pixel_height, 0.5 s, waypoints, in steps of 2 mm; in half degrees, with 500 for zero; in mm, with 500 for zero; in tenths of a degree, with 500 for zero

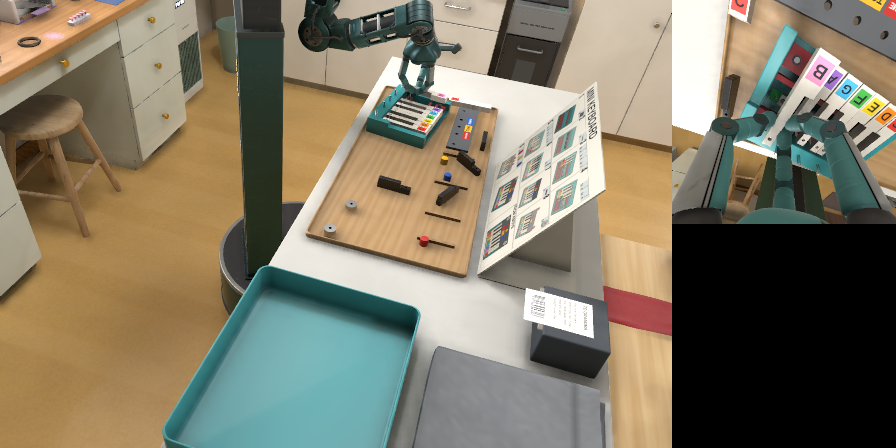R 272 717 1418, 3 100 6, -44 7 -89, 9, tips 0 -19 152, 8 5 150, -9 5 150. Base. Camera 1575, 5 65 76, 100 -7 0

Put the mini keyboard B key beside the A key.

R415094420497501502491t500520489i496488495m502490497 B500500500
